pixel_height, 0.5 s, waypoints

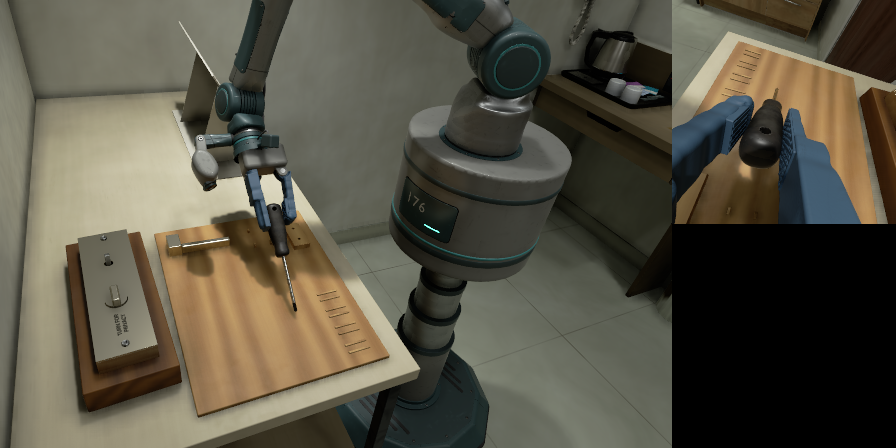R -65 534 711, 32 58 -75, -92 0 -40, 31. Base. Camera 658, 7 59 80, 99 -11 0

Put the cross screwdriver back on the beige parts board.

R267236090500501500491 B500500500
